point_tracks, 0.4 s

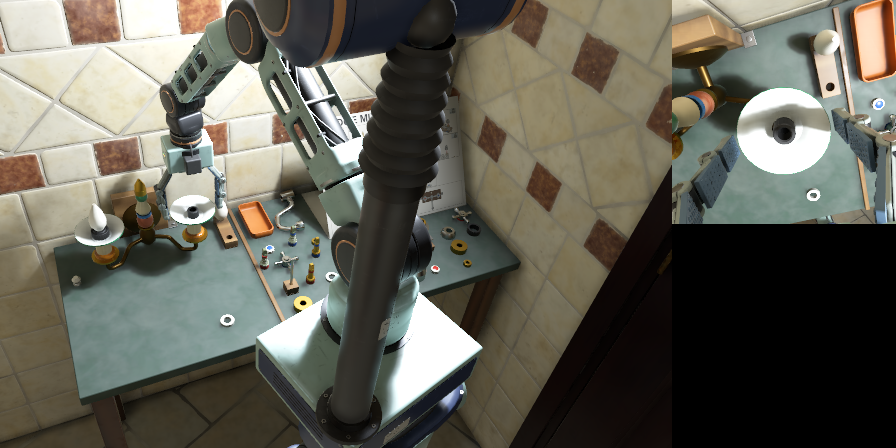R -322 -39 1343, -9 74 67, 90 -22 37, 108. Base. Camera 1049, 9 -74 -67
0: (187.6, 162.6, 1.263)
1: (162.6, 211.8, 1.320)
2: (219.2, 200.0, 1.367)
base: (0.000, 0.000, 0.000)

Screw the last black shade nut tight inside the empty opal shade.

0: (205.6, 147.9, 1.247)
1: (188.7, 196.4, 1.311)
2: (227.6, 188.5, 1.343)
